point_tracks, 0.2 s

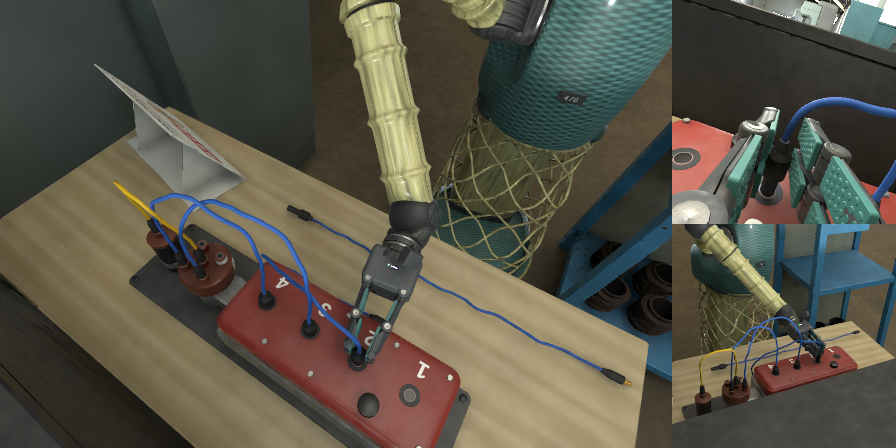R 38 173 521, -42 81 -42, -91 -35 24, 21. Camera 1566, 1 -59 -81
0: (390.7, 271.0, 0.570)
1: (374.8, 349.0, 0.516)
2: (348.3, 336.9, 0.525)

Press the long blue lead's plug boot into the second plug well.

0: (389.9, 273.6, 0.575)
1: (370.2, 349.5, 0.522)
2: (351.4, 340.9, 0.529)
